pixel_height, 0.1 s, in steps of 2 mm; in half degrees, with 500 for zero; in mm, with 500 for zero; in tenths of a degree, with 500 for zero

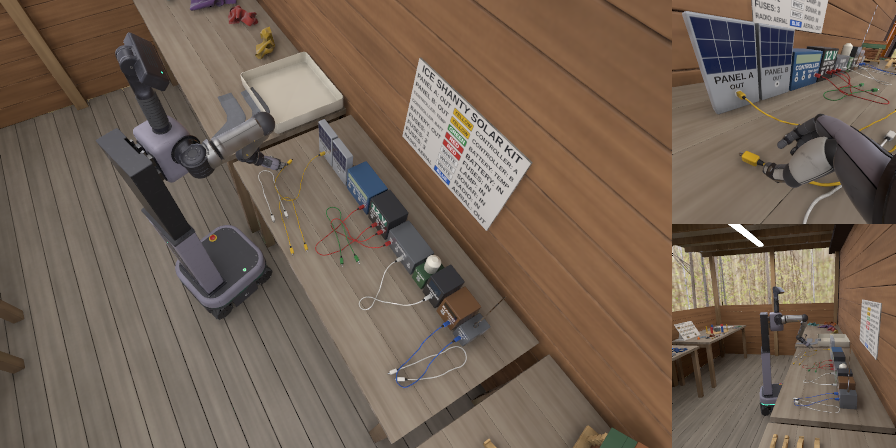R -242 1489 1238, 40 72 57, 82 0 -57, 14, tips 13 20 104, 13 58 105, 6 36 62, -8 34 55. Base. Camera 2340, 1 86 52, 100 -1 0

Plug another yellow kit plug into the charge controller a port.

R282161423500500500499t500500500i500500500m500500500r500500500
